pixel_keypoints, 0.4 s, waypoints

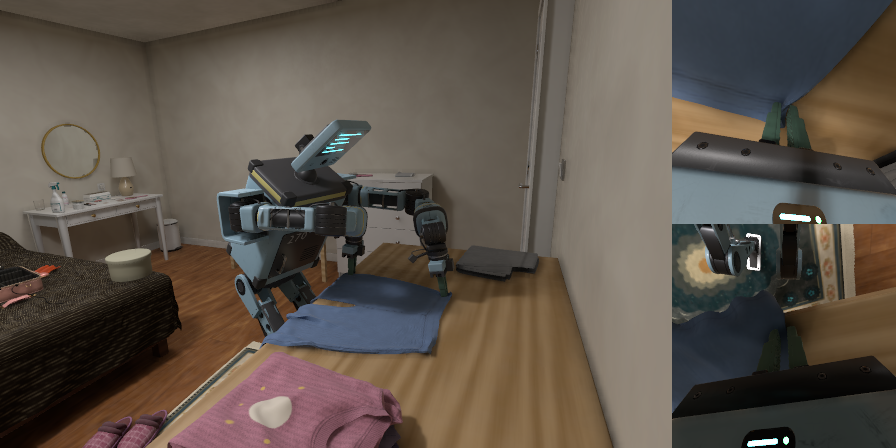R 63 189 1495, -4 96 29, 43 -24 87, 12. L 367 231 1261, 21 96 16, 42 -24 87, 10. Base. Camera 1333, -4 -97 -24

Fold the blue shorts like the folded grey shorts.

R516529496513571500515569493 L600552498607600494606603501 B500500500
